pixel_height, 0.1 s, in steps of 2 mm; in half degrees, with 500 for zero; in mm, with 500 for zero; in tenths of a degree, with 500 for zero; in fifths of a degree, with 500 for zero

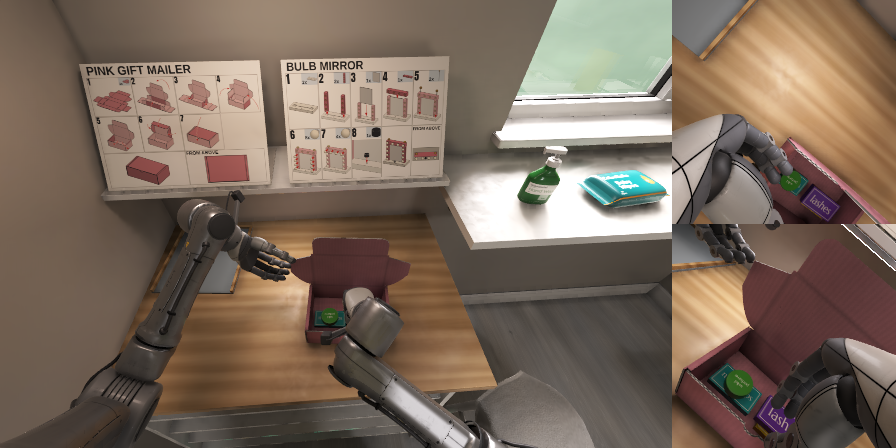R 41 677 339, 1 100 0, -11 0 99, 23, tips 15 31 135, 25 71 136, 7 71 136, -11 71 132. L -122 589 452, 92 38 -12, 34 -91 -25, 50, tips 13 -18 134, 25 -84 135, 7 -84 135, -11 -85 131. Base. Head 2 45. Camera 1573, 0 71 71, 100 0 0

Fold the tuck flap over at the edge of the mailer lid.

R333324437500501501500t500500500i500500500m500500500 L286259494471486493499t500500501i500500501m499500500r500499500 B500500500
